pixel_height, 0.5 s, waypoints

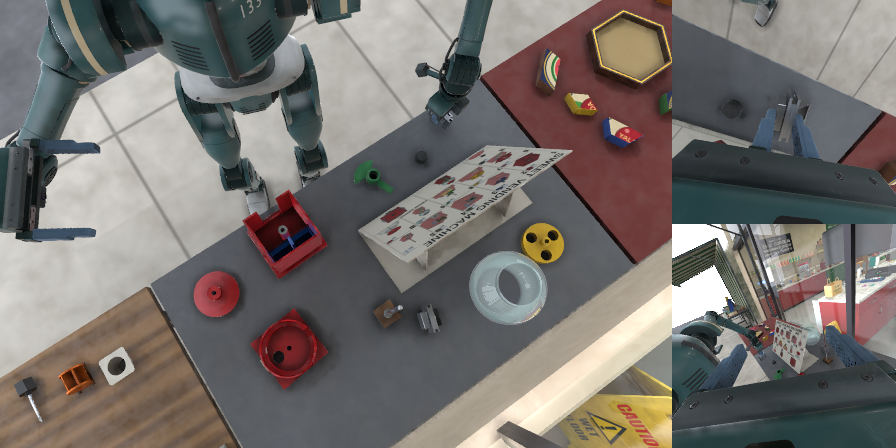R -350 607 200, 100 7 4, 3 8 -100, 110. L 266 1065 552, 0 100 2, 72 -1 69, 24. Base. Camera 1145, 0 97 24, 100 0 0

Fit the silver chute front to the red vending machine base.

R085188538 L386137134499446498476 B500500500
